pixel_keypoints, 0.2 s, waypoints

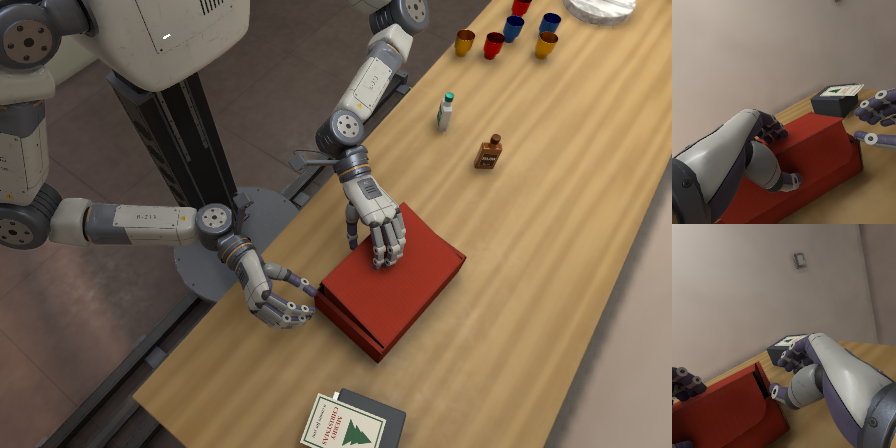R -49 135 771, 90 38 22, -7 62 -78, 28, tips 18 26 124, 21 70 125, 4 70 125, -12 70 122, -28 72 110. L 57 54 803, 1 88 47, -58 -38 72, 62, tips 14 -7 124, 21 -81 125, 4 -86 125, -13 -87 122, -27 -82 109. Base. Camera 823, 0 -51 -86

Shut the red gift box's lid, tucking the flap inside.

R407580502474590521467644485t485474498i500511500m500511500r500510500l500509500 L534452491517527492543556497t500497500i500498500m500503500r500501500l500500500 B500500500
